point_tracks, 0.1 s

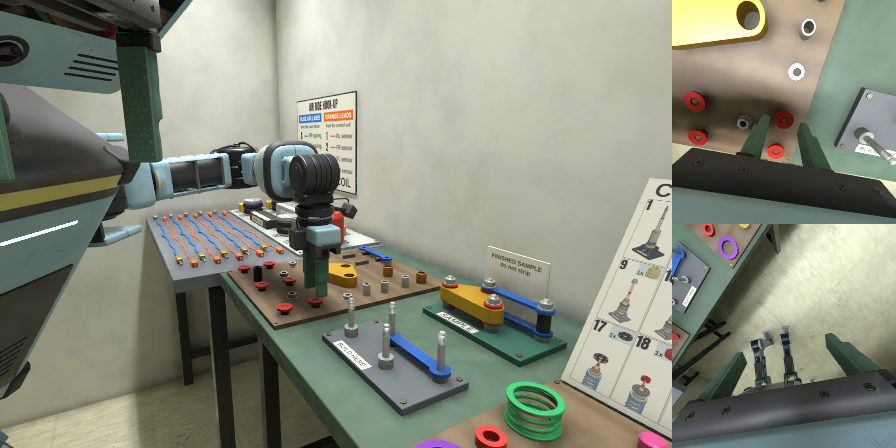R -139 -42 222, 1 98 22, -10 22 -97, 110. L -38 115 752, 0 98 22, 47 19 -86, 40. Base. Camera 317, -1 -98 -22
0: (47.0, -104.1, 0.196)
1: (147.3, 143.8, 0.285)
2: (-33.7, 153.0, 0.159)
10: (313.9, 222.1, 0.726)
11: (321.7, 290.3, 0.727)
12: (307.9, 279.8, 0.778)
base: (0.000, 0.000, 0.000)

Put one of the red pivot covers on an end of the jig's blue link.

0: (47.1, -104.0, 0.196)
1: (147.4, 143.9, 0.285)
2: (-33.6, 153.2, 0.159)
10: (313.4, 228.6, 0.728)
11: (321.2, 296.5, 0.729)
12: (307.5, 285.7, 0.780)
